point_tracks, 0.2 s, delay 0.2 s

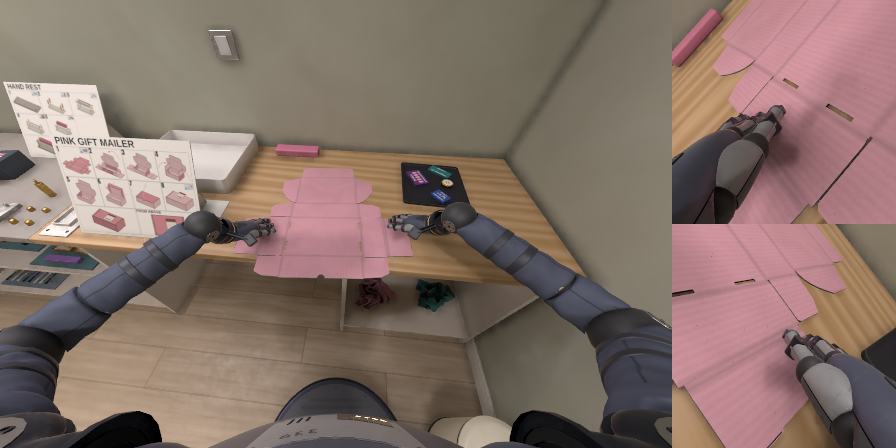R 233 63 716, 3 71 70, -38 -64 67, 30, tips 55 104 74, 27 143 97, 4 154 101, -18 145 97, -40 121 88. L -254 81 701, -3 72 70, -30 66 -69, 31, tips 56 -104 74, 26 -143 98, 5 -157 96, -18 -145 97, -39 -121 88. Base. Head 0 49. Camera 1375, 0 -66 -75
0: (416.3, 214.9, 0.632)
1: (412.6, 248.2, 0.699)
2: (403.3, 237.3, 0.732)
3: (0.055, 0.104, 0.074)
4: (0.027, 0.143, 0.097)
5: (0.004, 0.154, 0.101)
6: (-0.018, 0.145, 0.097)
7: (-0.040, 0.121, 0.088)
10: (244.1, 221.1, 0.617)
11: (249.3, 254.9, 0.684)
12: (258.2, 242.8, 0.719)
13: (0.056, -0.104, 0.074)
14: (0.026, -0.143, 0.098)
15: (0.005, -0.157, 0.096)
16: (-0.018, -0.145, 0.097)
17: (-0.039, -0.121, 0.088)
base: (0.000, 0.000, 0.000)
head: (-0.001, 0.849)

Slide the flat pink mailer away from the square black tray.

0: (434.1, 230.2, 0.596)
1: (427.7, 264.0, 0.663)
2: (418.2, 251.8, 0.696)
3: (0.056, 0.103, 0.074)
4: (0.027, 0.143, 0.098)
5: (0.004, 0.151, 0.105)
7: (-0.040, 0.122, 0.085)
10: (253.9, 228.0, 0.602)
11: (257.5, 261.9, 0.668)
12: (267.1, 249.6, 0.703)
14: (0.027, -0.144, 0.096)
15: (0.004, -0.154, 0.101)
17: (-0.040, -0.122, 0.085)
